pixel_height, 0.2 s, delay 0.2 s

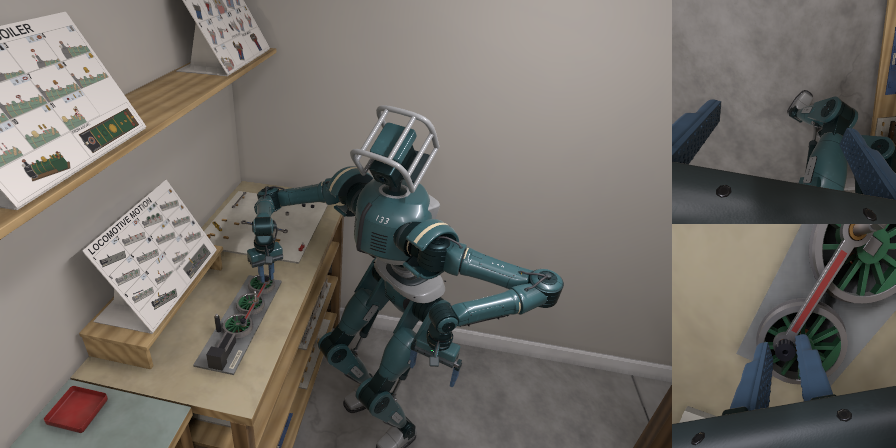R -215 1048 1292, 0 100 0, -87 0 -49, 23. L 300 1074 912, 0 100 0, -85 0 53, 110. Base. Camera 1107, 1 54 84, 100 -2 0

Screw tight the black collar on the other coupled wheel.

R266276059500411500500 L432371033 B500500500
